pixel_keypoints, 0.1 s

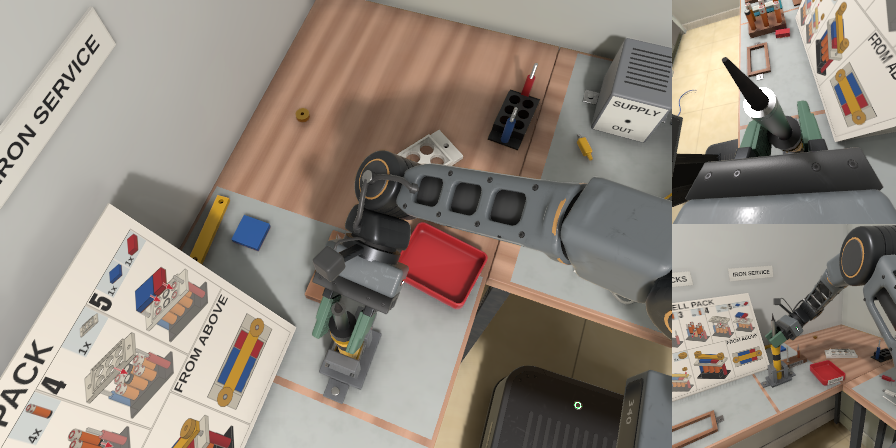R 4 131 661, -34 93 13, -90 -36 25, 34. Camera 828, -8 -41 -91

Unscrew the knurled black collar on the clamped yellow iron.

R515513505523665500487657490
